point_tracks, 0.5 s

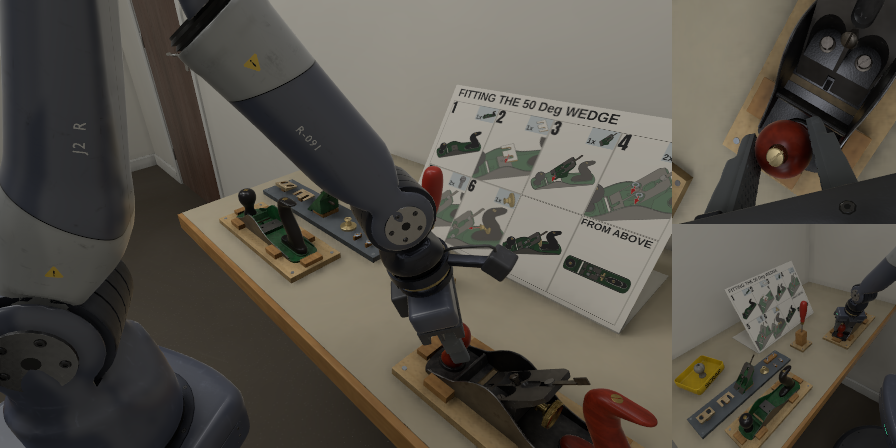R 153 144 526, 44 72 54, -8 63 -77, 38. Base. Camera 464, -7 -86 -51
0: (424.4, 275.1, 0.461)
1: (452.0, 318.3, 0.548)
2: (458.6, 356.4, 0.503)
base: (0.000, 0.000, 0.000)

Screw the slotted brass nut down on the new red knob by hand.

0: (423.8, 275.4, 0.462)
1: (450.4, 313.8, 0.554)
2: (458.6, 362.3, 0.498)
